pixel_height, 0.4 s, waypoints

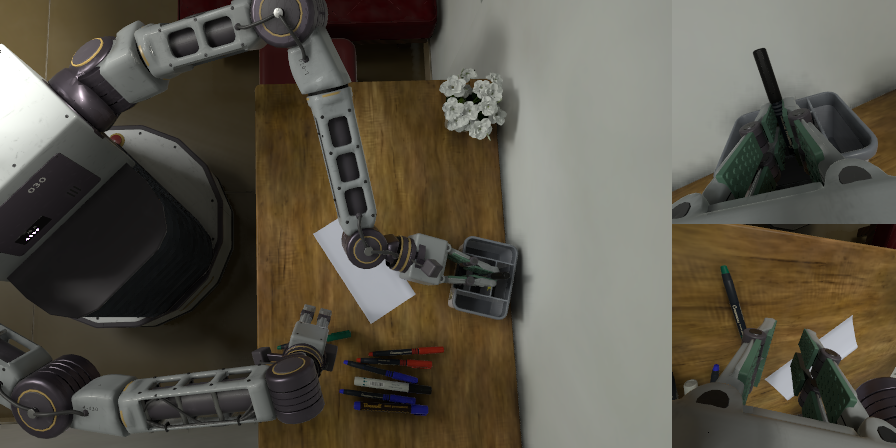R -28 1073 -9, 9 92 39, 22 -40 89, 30. L 279 1062 78, 95 21 -22, -23 -1 -97, 10. Camera 1150, 1 99 16, 100 -1 0

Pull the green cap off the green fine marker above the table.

R308331072474474498500 L481275084501500501490
